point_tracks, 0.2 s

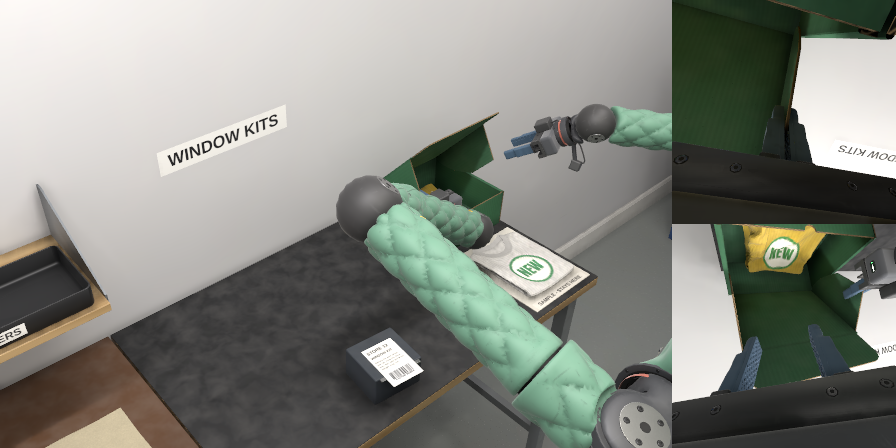R 436 -187 1835, -75 20 63, -44 55 -71, 54. L 186 -79 1854, -64 -45 63, -77 39 -50, 2. Base. Camera 1223, -2 -81 -59
0: (558.3, 133.1, 1.760)
1: (516.4, 139.6, 1.861)
2: (508.3, 154.1, 1.809)
10: (445.4, 212.5, 1.779)
11: (406.8, 193.0, 1.849)
12: (413.3, 189.7, 1.860)
base: (0.000, 0.000, 0.000)

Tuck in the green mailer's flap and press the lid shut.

0: (554.9, 120.9, 1.747)
1: (512.8, 133.1, 1.847)
2: (507.7, 149.2, 1.792)
10: (445.3, 212.4, 1.779)
11: (407.2, 193.0, 1.850)
12: (413.0, 190.0, 1.860)
